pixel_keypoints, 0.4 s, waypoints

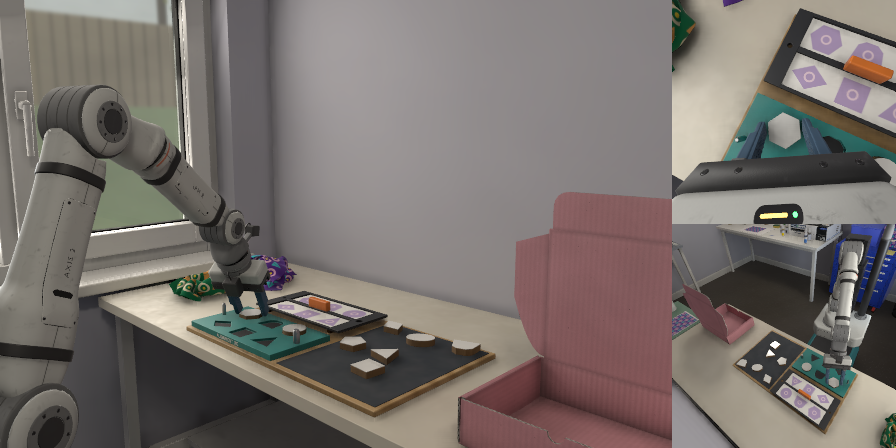R -180 179 1279, 17 79 59, 95 3 -30, 51. Camera 417, -1 -99 -16

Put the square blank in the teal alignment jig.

R400553498398614499432617497
